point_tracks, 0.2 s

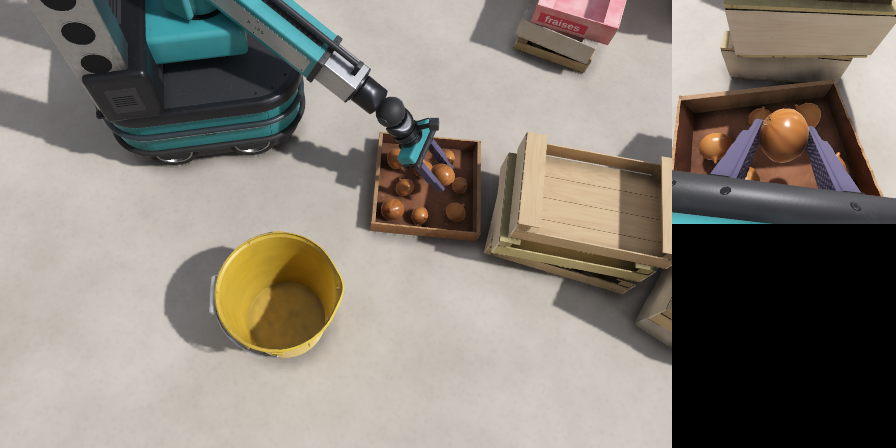R 294 -130 1526, 60 55 58, -41 84 -37, 60. Camera 1452, 0 -40 -91
0: (419.9, 148.5, 1.456)
1: (446.9, 164.4, 1.541)
2: (437.2, 187.6, 1.512)

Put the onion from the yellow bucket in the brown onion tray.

0: (418.0, 154.2, 1.483)
1: (444.4, 170.1, 1.567)
2: (435.4, 191.7, 1.539)
